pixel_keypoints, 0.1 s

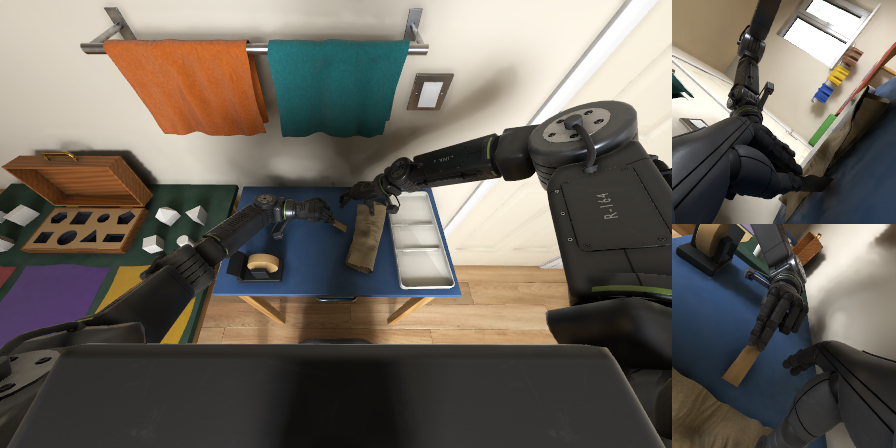R 66 -48 702, -5 51 86, -95 -30 12, 81, tips 13 -10 103, 20 89 104, 5 89 106, -8 34 55, -18 33 50. L -13 -13 702, 76 26 60, -65 26 71, 0, tips 14 -32 106, 21 -40 105, 6 -38 106, -8 -36 47, -18 -35 43. Base. Head 0 58. Camera 1437, 0 -53 -85

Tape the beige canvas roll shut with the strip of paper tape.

R526438500t500500500i500501500m500500500l500500500 L462474498t499485495i497507497m498506497r500500500l500500500 B500500500
